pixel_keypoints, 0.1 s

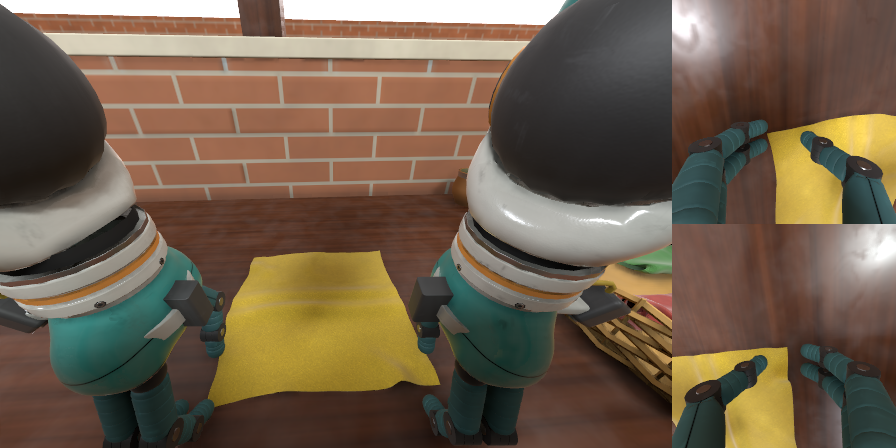R 98 143 220, 0 80 61, 0 61 -80, 36, tips 0 -27 146, 12 26 146, -12 26 146. L -129 145 216, 0 80 60, 0 -60 80, 35, tips 0 27 146, 12 -26 147, -12 -26 147. Base. Head 0 29. Camera 260, 0 -88 -48

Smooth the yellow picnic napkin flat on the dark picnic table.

R646606505588670509611774492t500500500i500501500m500501500 L300613500379675508350781491t500500500i500500500m500499500 B500500500
